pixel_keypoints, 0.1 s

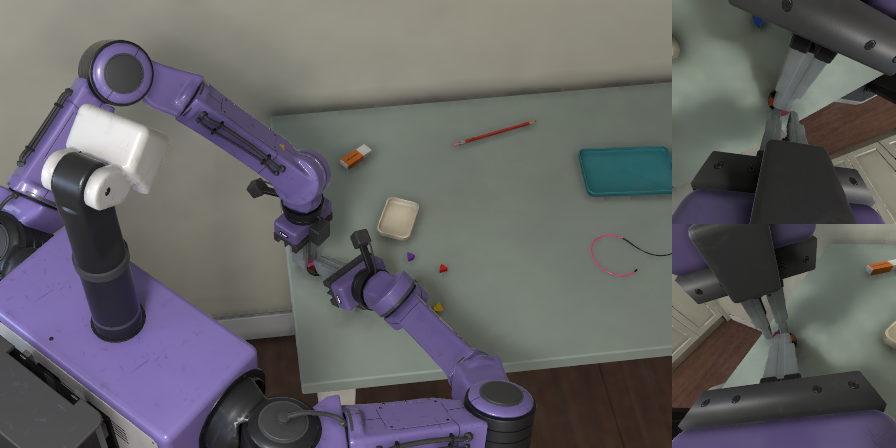R -22 72 1914, -58 -23 78, 75 -52 41, 0. L -54 54 1923, 0 61 79, -63 61 -48, 12. Camera 1575, 0 -62 -79

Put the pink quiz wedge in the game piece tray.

R528589501482566501491557501 L476462497474536498484521496
